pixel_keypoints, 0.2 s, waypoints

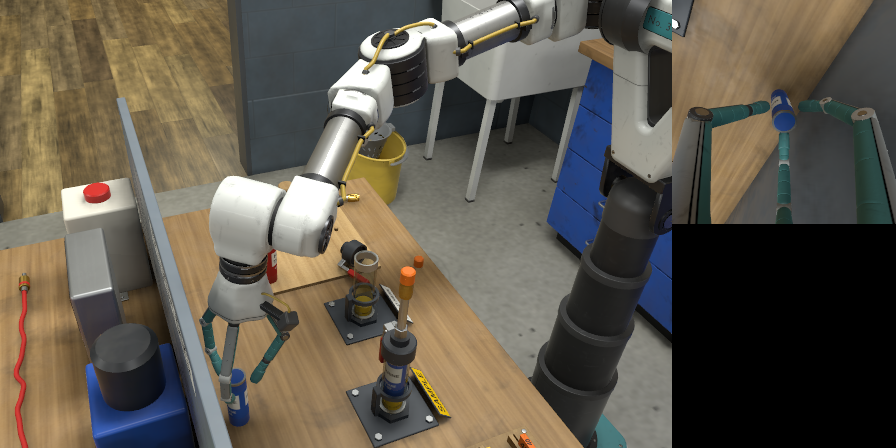R -145 227 899, -14 82 55, -92 11 -39, 43, tips 0 -28 200, 25 14 199, -24 14 200. Base. Camera 804, 2 -80 -60

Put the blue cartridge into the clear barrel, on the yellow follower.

R404641500417727497383738503t500508500i494497500m507496500 B500500500
